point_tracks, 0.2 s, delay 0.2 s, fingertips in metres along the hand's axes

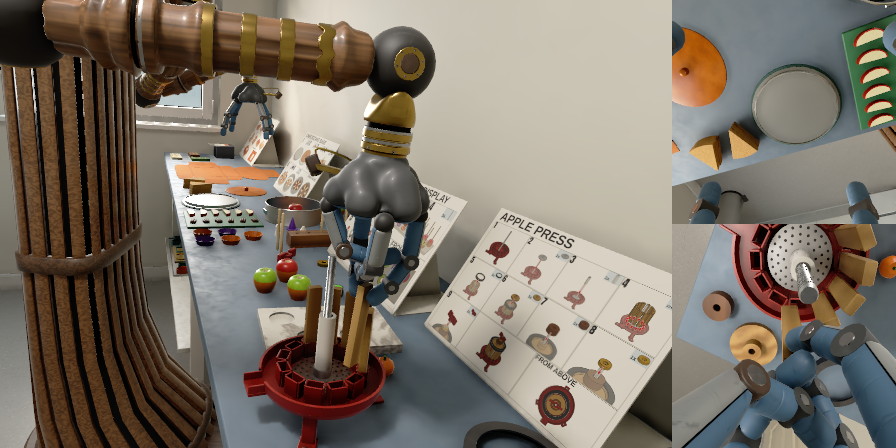R 33 86 615, -14 95 27, 98 11 14, 0, tips 0 34 119, 18 -2 179, -2 18 180, 18 0 147. L -335 -354 1795, -9 96 28, 72 25 -65, 195, tips 0 110 179, 110 0 179, 0 -110 179, -110 0 179. Base. Camera 479, 9 -96 -28
0: (375.2, 200.2, 0.583)
1: (352.6, 288.1, 0.614)
2: (367.5, 289.4, 0.617)
3 thumb: (0.000, 0.034, 0.119)
4 index: (0.018, -0.002, 0.179)
5 middle: (-0.002, 0.018, 0.180)
6 ring: (0.018, 0.000, 0.147)
10: (248.4, 98.0, 1.761)
11: (264.8, 134.1, 1.725)
12: (231.0, 126.9, 1.864)
13 thumb: (0.000, 0.110, 0.179)
14 index: (0.110, 0.000, 0.179)
15 middle: (0.000, -0.110, 0.179)
16 ring: (-0.110, 0.000, 0.179)
base: (0.000, 0.000, 0.000)

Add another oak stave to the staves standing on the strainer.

0: (373.1, 211.2, 0.589)
1: (351.4, 298.0, 0.619)
2: (366.2, 299.2, 0.622)
3 thumb: (0.000, 0.034, 0.120)
4 index: (0.014, 0.001, 0.178)
5 middle: (0.001, 0.014, 0.178)
6 ring: (0.018, 0.000, 0.146)
10: (248.3, 97.9, 1.762)
11: (264.7, 134.0, 1.725)
12: (230.9, 126.9, 1.865)
